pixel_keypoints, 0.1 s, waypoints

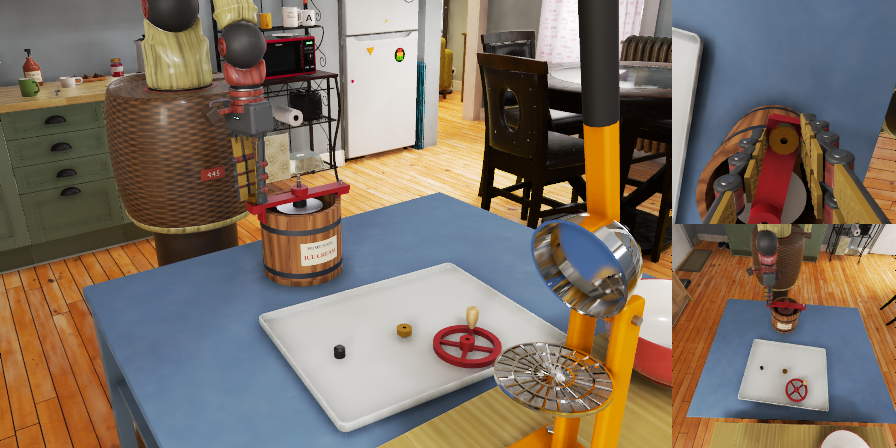R -161 -65 1171, 3 92 38, -71 -25 66, 31. Base. Camera 1435, -3 -92 -38

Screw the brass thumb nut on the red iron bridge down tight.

R413361501424453504413446497 B501500500
